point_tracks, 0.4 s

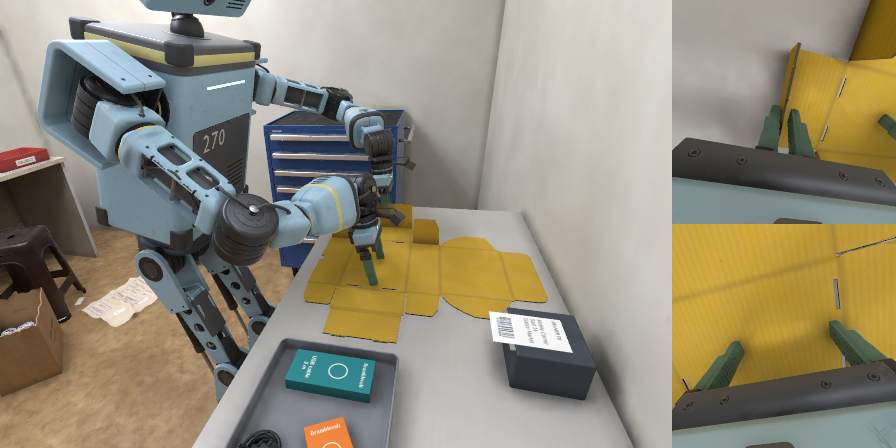R 102 107 916, 26 89 38, -24 43 -87, 110. L 155 -38 1117, 16 94 31, -25 35 -90, 12. Base. Camera 518, -5 -90 -44
0: (364.9, 223.0, 0.871)
1: (379.2, 252.6, 0.972)
2: (371.8, 280.6, 0.860)
10: (381.2, 172.0, 1.080)
11: (385.1, 212.2, 1.103)
12: (386.4, 208.9, 1.132)
base: (0.000, 0.000, 0.000)

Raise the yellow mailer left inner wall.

0: (364.7, 226.7, 0.875)
1: (378.7, 255.8, 0.977)
2: (371.3, 284.1, 0.864)
10: (381.4, 173.2, 1.078)
11: (385.3, 213.2, 1.104)
12: (386.6, 209.7, 1.132)
